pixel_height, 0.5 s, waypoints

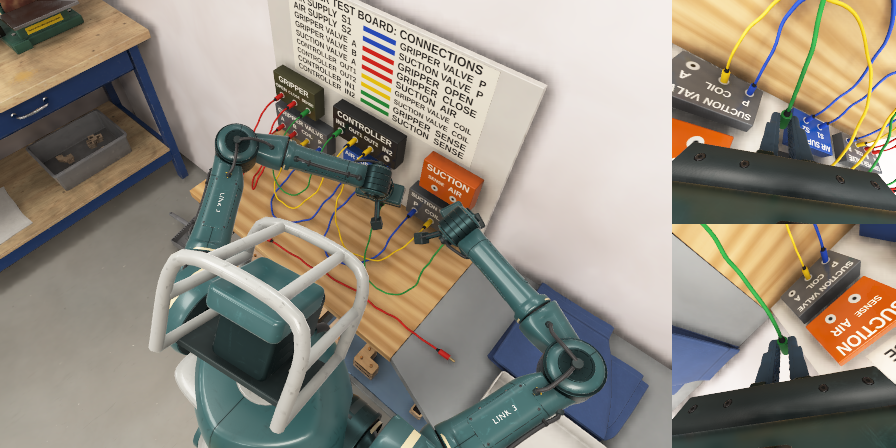R 287 869 615, 31 80 51, -41 -37 83, 13. L 114 930 765, 17 87 47, -94 0 35, 13. Base. Camera 1105, -1 81 59, 100 1 0

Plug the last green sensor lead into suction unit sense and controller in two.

R425202219511465508488 L374173209500536500487 B500500500
